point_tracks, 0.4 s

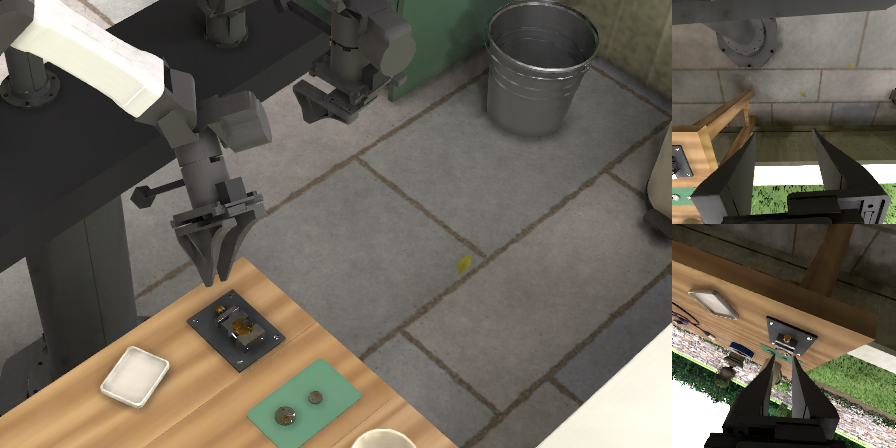R -158 67 1457, 29 96 5, 67 -24 70, 23. L -14 -173 1591, -2 67 74, 66 -55 52, 75. Camera 1195, 5 -66 -75
0: (185.9, 186.1, 1.451)
1: (200.8, 279.0, 1.442)
2: (225.6, 269.9, 1.472)
10: (326.4, 34.1, 1.502)
11: (346.6, 84.9, 1.615)
12: (302.4, 118.0, 1.566)

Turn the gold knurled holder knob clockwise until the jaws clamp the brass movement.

0: (191.4, 196.1, 1.462)
1: (204.3, 288.6, 1.449)
2: (228.0, 280.6, 1.481)
10: (326.4, 34.1, 1.502)
11: (346.6, 85.0, 1.615)
12: (302.4, 118.0, 1.566)
